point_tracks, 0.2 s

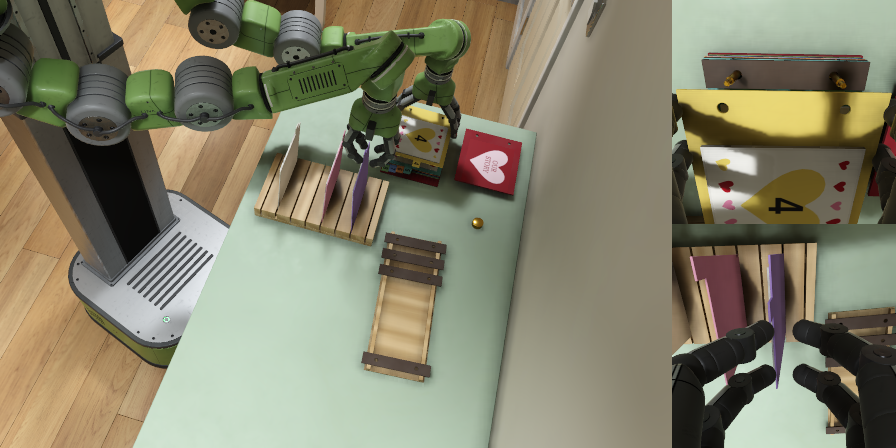R 66 -141 1262, -7 51 86, 96 27 -8, 12, tips 19 -14 147, 18 14 146, -18 14 147, -18 -14 147. L 212 -247 1516, -6 51 86, 96 28 -10, 126, tips 18 74 146, 18 -75 146, -18 -74 145, -18 74 146. Base. Camera 1219, 6 -52 -85
0: (375.5, 111.9, 1.159)
1: (360.3, 149.8, 1.263)
2: (375.9, 154.0, 1.260)
3: (0.019, -0.014, 0.147)
4: (0.018, 0.014, 0.146)
5: (-0.018, 0.014, 0.147)
6: (-0.018, -0.014, 0.147)
10: (433.9, 83.8, 1.414)
11: (454.0, 127.2, 1.509)
12: (394.4, 111.2, 1.523)
13: (0.018, 0.074, 0.146)
14: (0.018, -0.075, 0.146)
15: (-0.018, -0.074, 0.145)
16: (-0.018, 0.074, 0.146)
base: (0.000, 0.000, 0.000)

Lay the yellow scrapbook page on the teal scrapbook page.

0: (365.4, 114.3, 1.173)
1: (354.1, 152.6, 1.277)
2: (369.8, 156.2, 1.273)
3: (0.019, -0.013, 0.146)
4: (0.018, 0.013, 0.146)
5: (-0.018, 0.014, 0.146)
6: (-0.018, -0.014, 0.146)
10: (434.0, 81.7, 1.422)
11: (452.8, 124.4, 1.517)
12: (396.6, 109.5, 1.532)
13: (0.018, 0.067, 0.148)
14: (0.018, -0.067, 0.149)
15: (-0.018, -0.058, 0.150)
16: (-0.018, 0.059, 0.150)
